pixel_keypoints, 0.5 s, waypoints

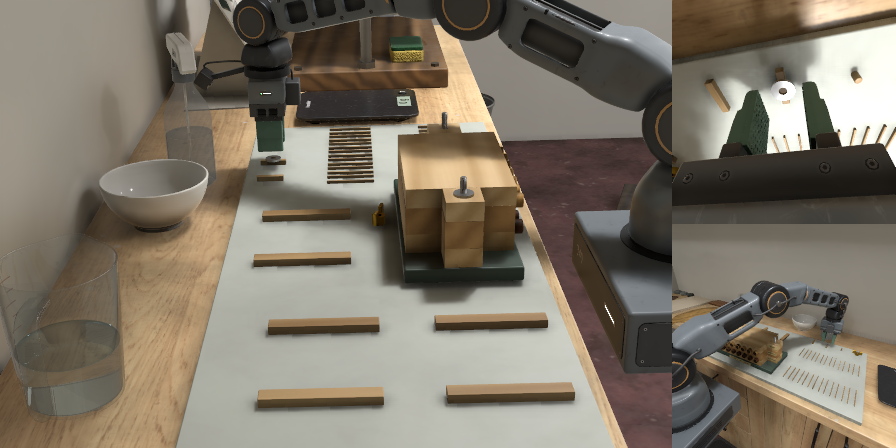R -100 -132 1578, 3 92 40, 1 -40 92, 34. Base. Camera 557, -3 -92 -40

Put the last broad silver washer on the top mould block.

R431281505435398510436387500 B500500500
